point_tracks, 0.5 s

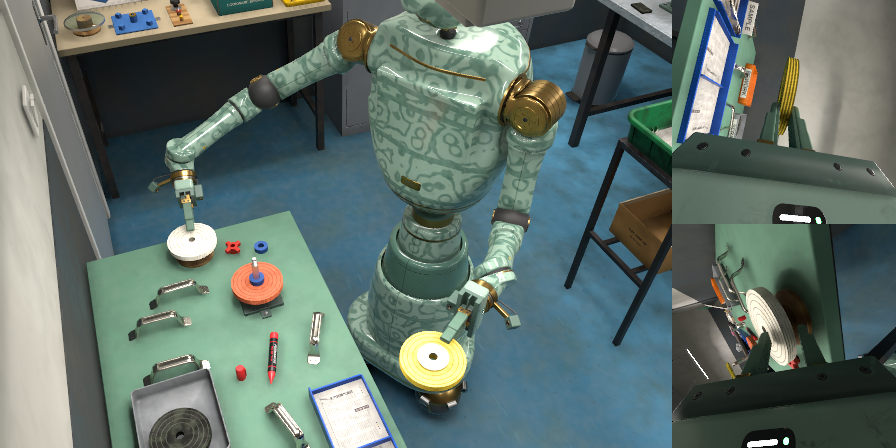R -384 12 1685, 19 96 -21, -14 23 96, 38. L 215 226 1236, -59 55 -58, 0 -73 -69, 13. Base. Camera 1220, 0 -72 -69
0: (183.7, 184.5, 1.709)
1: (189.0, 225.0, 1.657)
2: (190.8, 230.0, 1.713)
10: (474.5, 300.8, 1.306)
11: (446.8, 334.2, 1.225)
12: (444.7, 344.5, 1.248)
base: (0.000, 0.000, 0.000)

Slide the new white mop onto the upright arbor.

0: (183.8, 184.6, 1.710)
1: (189.7, 226.8, 1.675)
2: (190.3, 228.5, 1.695)
10: (474.5, 300.8, 1.306)
11: (446.4, 336.1, 1.229)
12: (445.1, 342.4, 1.243)
